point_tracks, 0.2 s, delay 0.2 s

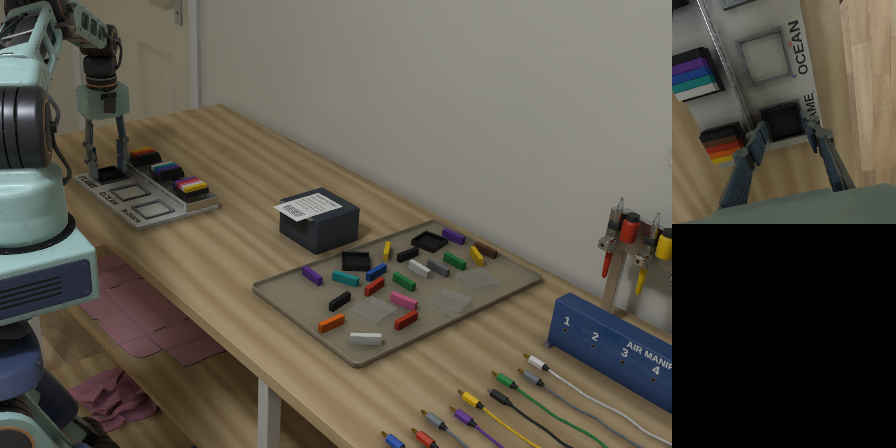R -504 -129 1819, -6 89 46, -77 25 -59, 54. Base. Camera 1533, 6 -89 -45
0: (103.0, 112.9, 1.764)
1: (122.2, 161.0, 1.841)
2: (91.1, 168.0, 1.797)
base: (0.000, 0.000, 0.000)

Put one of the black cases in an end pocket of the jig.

0: (103.0, 112.9, 1.764)
1: (125.3, 160.3, 1.845)
2: (87.8, 168.8, 1.793)
